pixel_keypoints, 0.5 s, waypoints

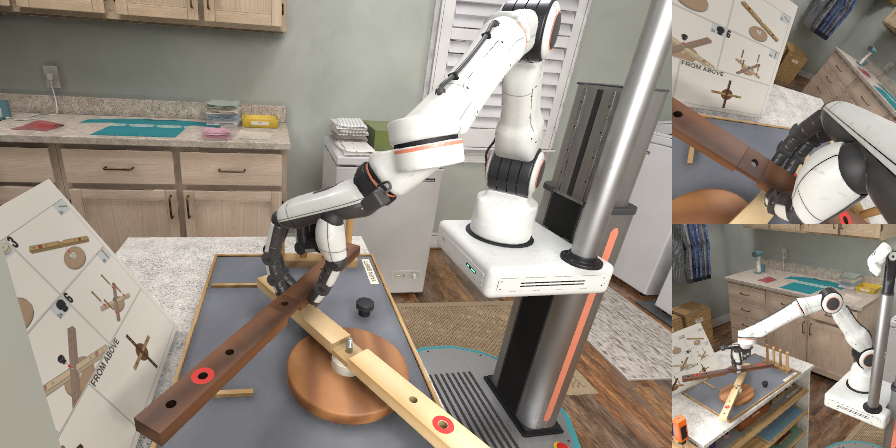R -56 99 620, -15 91 38, -89 -29 35, 30, tips 22 40 176, 34 91 178, 9 91 178, -14 60 80, -31 59 72. Camera 448, 6 -92 -39

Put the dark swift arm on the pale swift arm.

R539509437534627443517609452t503532489i498486495m498484493r500500500l501500500
